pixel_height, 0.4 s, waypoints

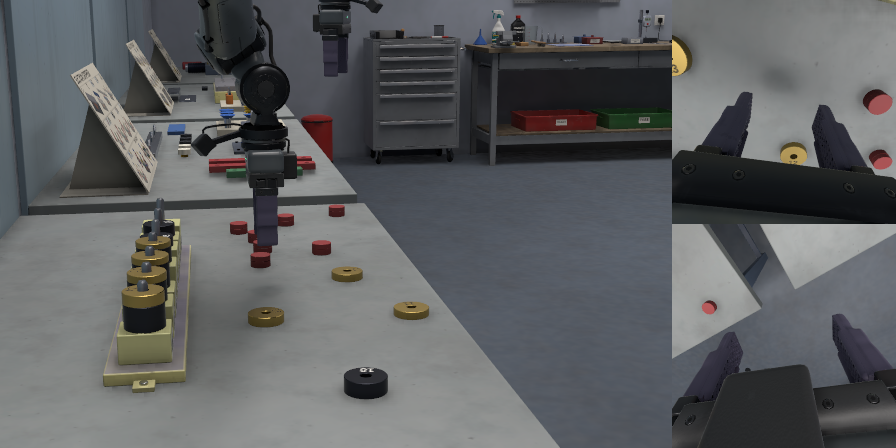R -1 143 2086, 0 100 0, 20 0 98, 94. L -105 326 1377, 0 100 0, -14 0 99, 62. Base. Camera 415, 0 22 97, 100 1 0

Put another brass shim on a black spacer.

R335068272 L341249045500500500500 B500500500
